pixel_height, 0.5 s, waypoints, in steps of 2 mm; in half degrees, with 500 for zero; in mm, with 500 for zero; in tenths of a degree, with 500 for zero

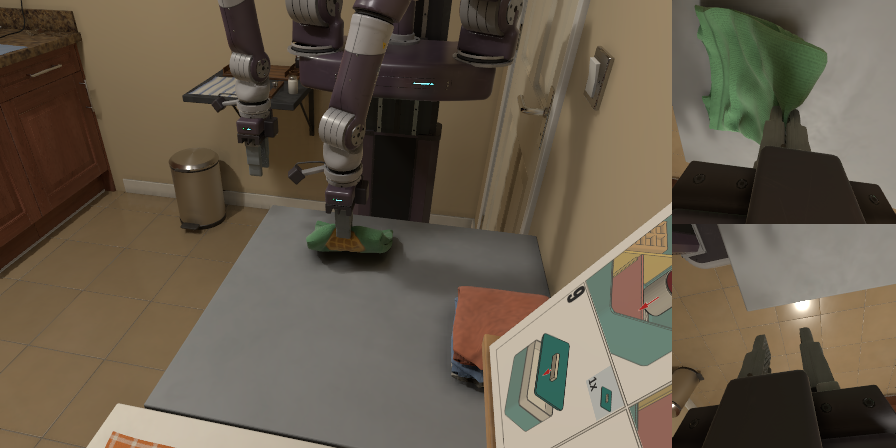R -170 482 989, 0 100 1, -22 1 -98, 34. L 20 533 808, 3 99 11, -22 12 -97, 6. Base. Camera 1424, 0 54 84, 100 -1 0

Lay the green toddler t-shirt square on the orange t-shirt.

R258165471500500500500 L352178503491500501501 B500500500
